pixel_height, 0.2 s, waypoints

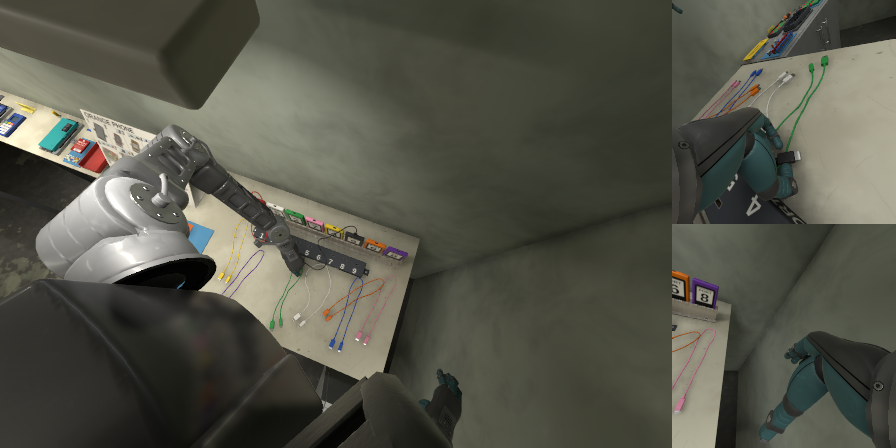R 231 711 -212, -1 100 -1, 80 1 60, 96, tips 15 -12 123, 21 106 124, 4 106 125, -13 107 122. L -174 963 148, -10 99 5, -52 -10 85, 15, tips 18 -26 107, 17 -67 108, 7 -44 74, -10 -40 66. Base. Camera 968, 0 95 31, 100 0 0

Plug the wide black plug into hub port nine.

R425389257 L292263000500500500501t500500500i500501500m500500500r500500500 B500500500
